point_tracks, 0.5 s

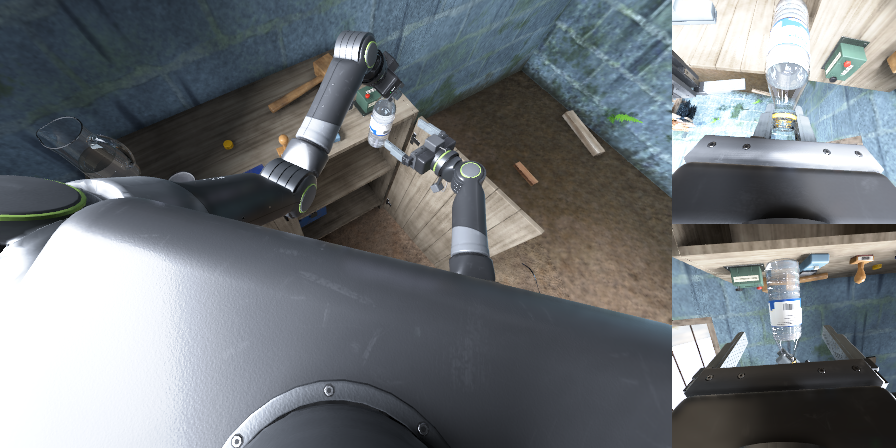R 190 -244 724, -57 -66 48, -81 55 -21, 110. L 146 -344 683, 52 -8 85, -59 -75 29, 26. Camera 1600, 0 -36 -93
0: (438.1, 157.7, 0.666)
1: (422.3, 122.6, 0.737)
2: (386.4, 145.3, 0.710)
10: (373.0, 70.6, 0.581)
11: (385.8, 84.1, 0.690)
12: (397.5, 95.1, 0.676)

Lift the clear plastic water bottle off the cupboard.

0: (438.3, 158.0, 0.664)
1: (422.4, 122.8, 0.736)
2: (386.4, 145.5, 0.708)
10: (371.9, 70.0, 0.580)
11: (385.5, 84.3, 0.688)
12: (395.8, 93.9, 0.676)
